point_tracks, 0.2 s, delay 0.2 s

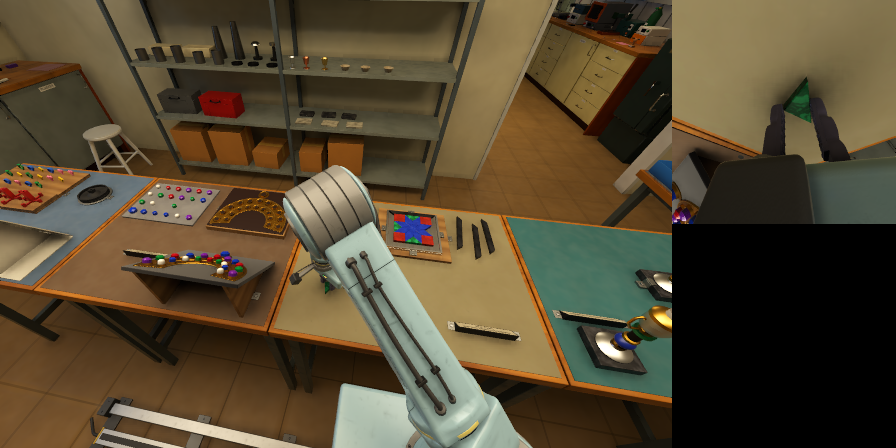R -34 171 797, 0 71 71, 73 48 -48, 27. Base. Camera 703, 0 -71 -71
0: (322.6, 254.6, 0.712)
1: (318.5, 274.6, 0.808)
2: (329.3, 283.6, 0.786)
base: (0.000, 0.000, 0.000)

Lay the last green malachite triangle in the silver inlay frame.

0: (322.6, 252.9, 0.708)
1: (321.4, 275.8, 0.798)
2: (326.1, 279.6, 0.789)
